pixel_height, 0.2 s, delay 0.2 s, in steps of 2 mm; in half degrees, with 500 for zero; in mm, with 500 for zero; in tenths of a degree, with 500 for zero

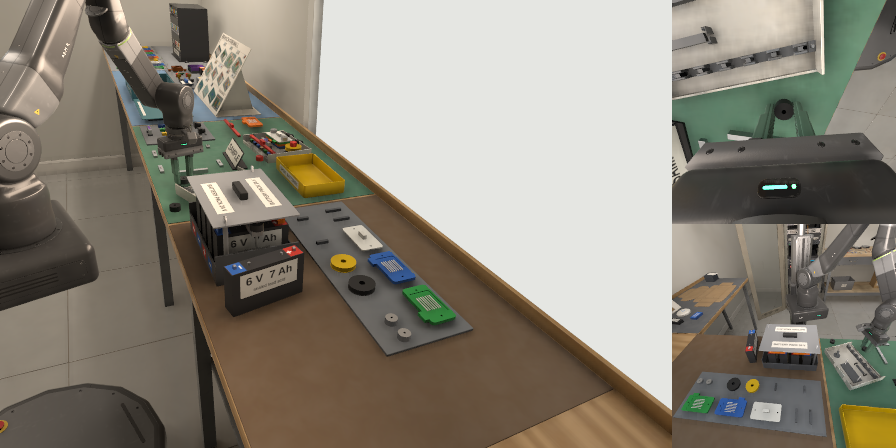R -390 563 1246, 1 100 0, -75 1 -66, 26. Base. Camera 1433, 4 48 88, 100 -8 0

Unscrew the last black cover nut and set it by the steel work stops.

R183179432500500500514
